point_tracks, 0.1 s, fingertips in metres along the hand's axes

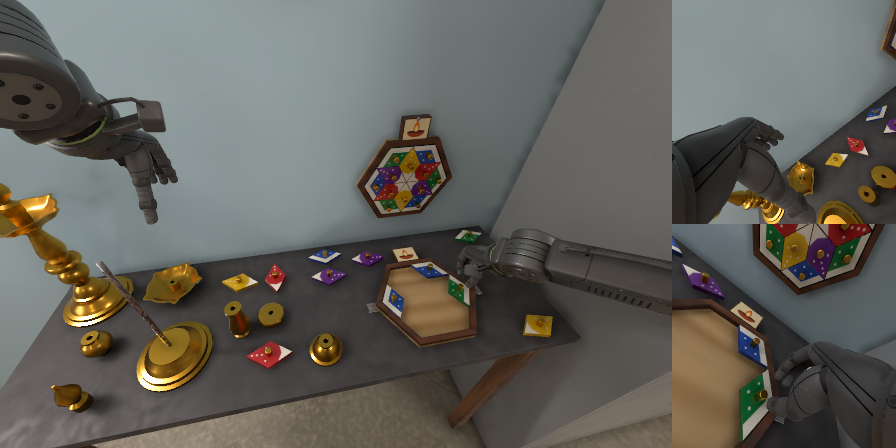R 302 123 626, 1 76 64, 0 -64 76, 22, tips 13 22 105, 20 57 106, 6 57 105, -8 34 55, -18 34 49. L -244 -41 376, 0 77 64, 23 62 -75, 81, tips 13 10 103, 18 -89 104, 3 -90 105, -11 -90 102, -24 -88 86. Base. Camera 554, 0 -76 -65
0: (483.3, 238.3, 0.548)
1: (468.7, 283.3, 0.610)
2: (462.1, 268.9, 0.642)
3 thumb: (0.013, 0.022, 0.105)
4 index: (0.020, 0.057, 0.106)
5 middle: (0.006, 0.057, 0.105)
6 ring: (-0.008, 0.034, 0.055)
7 little: (-0.018, 0.034, 0.049)
10: (114.7, 103.1, 0.299)
11: (149.7, 215.5, 0.338)
12: (168.3, 176.0, 0.413)
13 thumb: (0.013, 0.010, 0.103)
14 index: (0.018, -0.089, 0.104)
15 middle: (0.003, -0.090, 0.105)
16 ring: (-0.011, -0.090, 0.102)
17 little: (-0.024, -0.088, 0.086)
base: (0.000, 0.000, 0.000)

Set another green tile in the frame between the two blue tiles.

0: (496.9, 214.7, 0.568)
1: (482.6, 260.7, 0.629)
2: (473.3, 247.8, 0.662)
4 index: (0.020, 0.056, 0.105)
7 little: (-0.018, 0.033, 0.049)
10: (114.4, 103.1, 0.299)
11: (149.3, 215.5, 0.338)
12: (168.0, 176.1, 0.413)
